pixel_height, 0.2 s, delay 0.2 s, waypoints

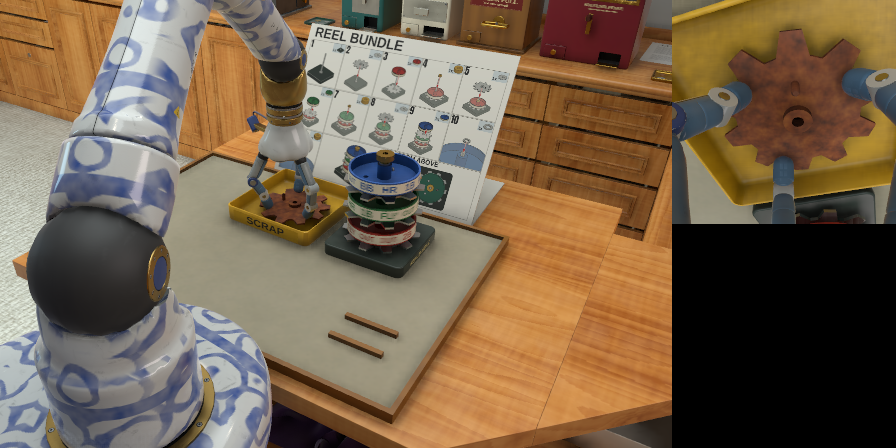R -79 535 946, 0 100 0, 98 0 22, 76, tips 0 -34 147, 45 26 147, -45 26 147. Base. Camera 572, 0 53 85, 100 -1 0

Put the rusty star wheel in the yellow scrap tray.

R287202031501501500502t500484500i500500500m501500500 B501500500
